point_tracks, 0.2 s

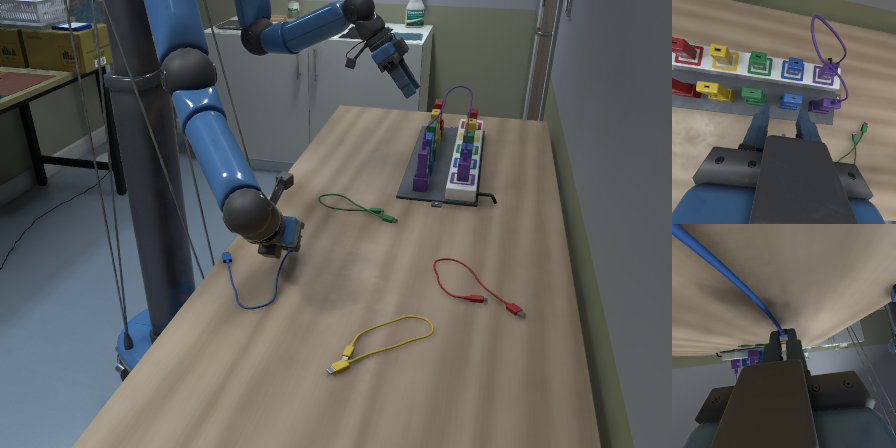R -88 36 1185, 24 25 94, -96 -11 27, 12. L 181 -326 1486, 57 79 23, -28 45 -85, 40. Base. Camera 1478, 0 -88 -48
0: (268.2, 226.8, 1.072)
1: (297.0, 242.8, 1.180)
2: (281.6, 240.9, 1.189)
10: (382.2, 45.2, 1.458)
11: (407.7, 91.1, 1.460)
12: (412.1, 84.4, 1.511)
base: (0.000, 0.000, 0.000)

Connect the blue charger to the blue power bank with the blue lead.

0: (272.0, 212.9, 1.072)
1: (296.6, 232.0, 1.181)
2: (286.4, 232.0, 1.186)
10: (367.0, 52.3, 1.455)
11: (391.9, 98.5, 1.456)
12: (397.6, 91.7, 1.506)
